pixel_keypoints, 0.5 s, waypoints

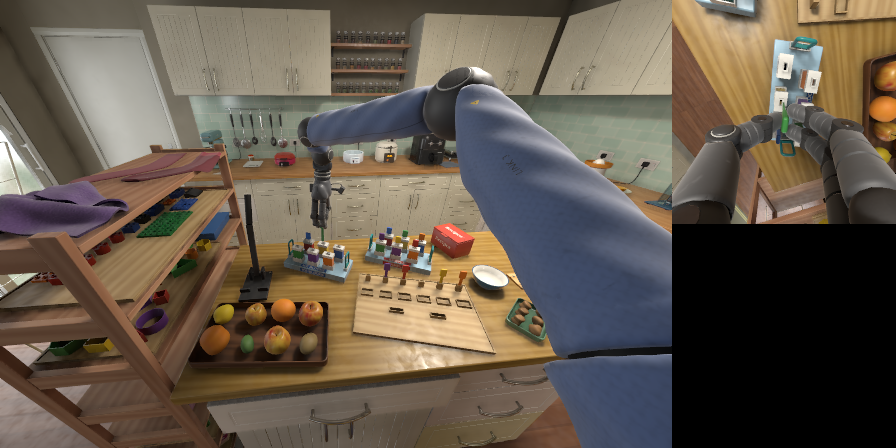R -53 -6 896, -2 90 43, -29 41 -87, 3, tips 0 -13 176, 15 13 178, -15 12 178. Base. Head -5 30. Camera 640, 0 -87 -50

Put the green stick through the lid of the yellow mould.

R485458502487498500486501512t500508497i500493497m500493497 B500500500 E501500
